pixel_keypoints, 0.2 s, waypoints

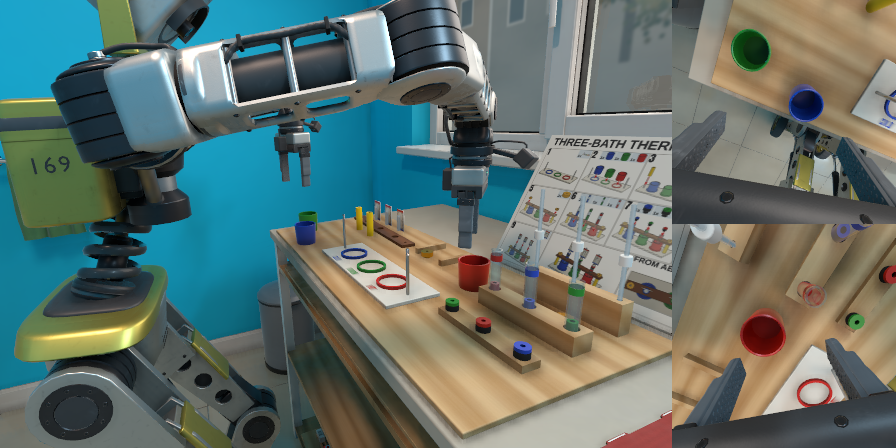R 232 17 673, 4 97 26, -42 25 -87, 80. L -108 -118 1018, 5 96 26, 53 20 -82, 110. Base. Camera 325, -5 -96 -26

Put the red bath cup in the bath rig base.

R640438538642524533633549543 L453366511468438511446431510 B500500500
